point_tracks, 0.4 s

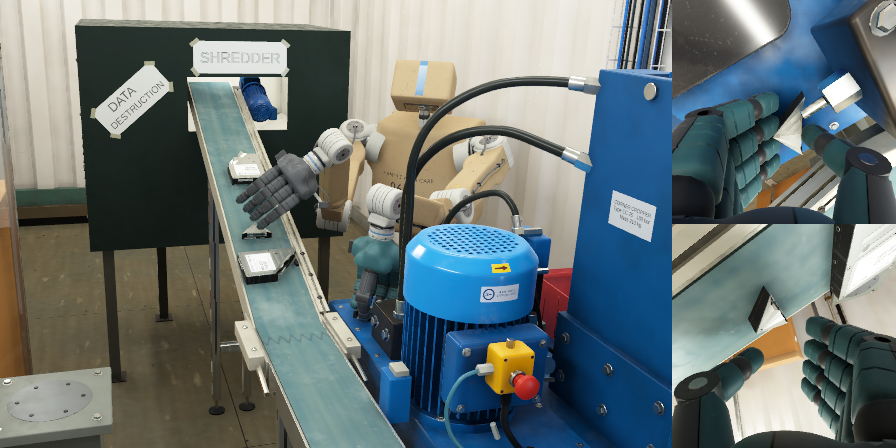R -210 -41 1923, -79 62 0, 4 5 -100, 48, tips 0 -39 181, 43 35 184, 14 35 184, -14 35 184, -43 35 184. L 82 199 1775, -13 95 30, -35 23 -91, 26, tips 0 35 180, 43 -17 183, 14 -17 183, -14 -17 183, -43 -17 183. Camera 742, 3 -96 -29
0: (291.1, 179.3, 1.923)
1: (256.1, 207.1, 1.958)
2: (254.3, 207.9, 1.889)
3: (0.000, -0.039, 0.181)
4: (0.043, 0.035, 0.184)
5: (0.014, 0.035, 0.184)
6: (-0.014, 0.035, 0.184)
7: (-0.043, 0.035, 0.184)
10: (376.1, 258.9, 1.739)
11: (365.7, 308.2, 1.754)
12: (371.5, 301.8, 1.795)
13: (0.000, 0.035, 0.180)
14: (0.043, -0.017, 0.183)
15: (0.014, -0.017, 0.183)
16: (-0.014, -0.017, 0.183)
17: (-0.043, -0.017, 0.183)

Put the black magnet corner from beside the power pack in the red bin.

0: (291.2, 179.2, 1.924)
1: (256.2, 207.0, 1.958)
2: (254.4, 207.8, 1.890)
3: (0.000, -0.038, 0.181)
4: (0.043, 0.036, 0.184)
6: (-0.014, 0.036, 0.184)
10: (383.0, 251.0, 1.749)
11: (362.5, 295.3, 1.774)
12: (367.7, 292.2, 1.801)
13: (0.000, 0.024, 0.177)
14: (0.043, -0.012, 0.182)
15: (0.014, -0.012, 0.182)
16: (-0.014, -0.012, 0.182)
17: (-0.043, -0.012, 0.182)
